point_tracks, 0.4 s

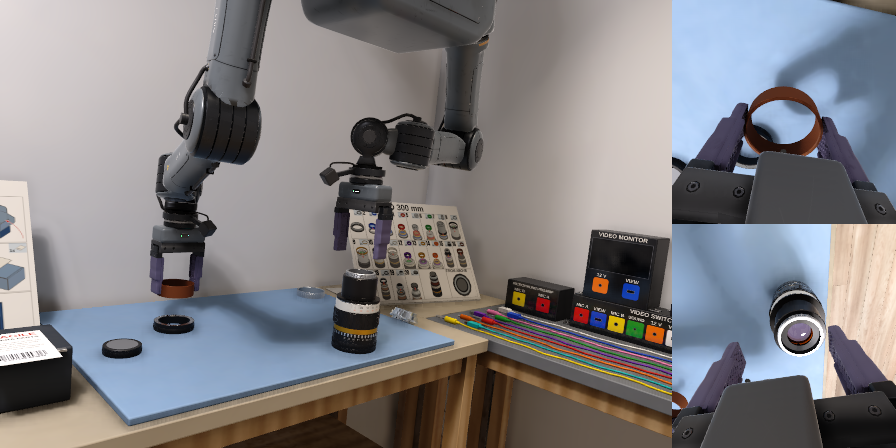R 45 46 1002, -9 99 10, 74 14 -66, 87. L -330 127 1084, -10 99 9, 74 1 67, 72. Base. Camera 334, 9 -99 -10
0: (364.7, 184.2, 0.990)
1: (337.6, 242.8, 1.037)
2: (381.0, 252.2, 0.966)
10: (178.7, 226.9, 1.073)
11: (195.1, 283.2, 1.115)
12: (152.9, 286.3, 1.053)
base: (0.000, 0.000, 0.000)

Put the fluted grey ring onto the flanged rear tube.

0: (350.6, 186.1, 1.078)
1: (320.7, 240.7, 1.107)
2: (369.9, 247.7, 1.071)
10: (220.0, 213.1, 1.048)
11: (232.6, 271.4, 1.086)
12: (197.6, 273.5, 1.033)
